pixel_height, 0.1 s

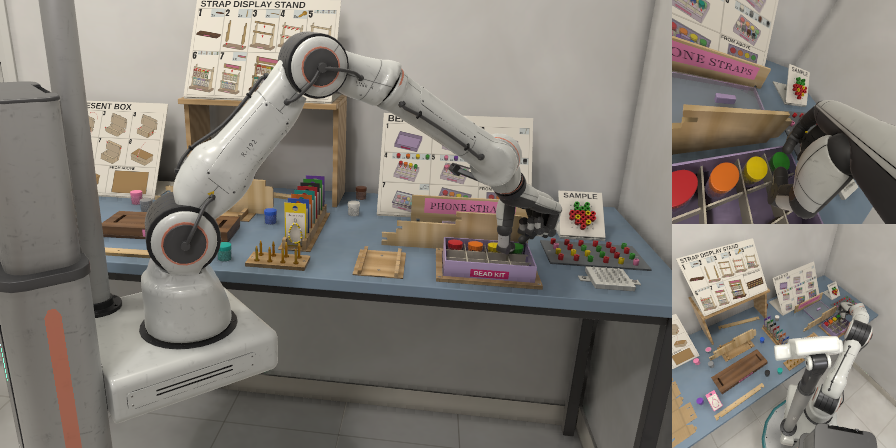R 421 505 1265, 7 99 12, 77 -13 62, 13, tips 24 41 155, 25 88 157, 9 62 94, -14 59 84, -31 58 76. Base. Camera 543, 0 34 94, 100 -1 0

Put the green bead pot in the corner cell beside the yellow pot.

R517247039500499500501t500499499i499501500m500500501r500500500l501500500 B500500500
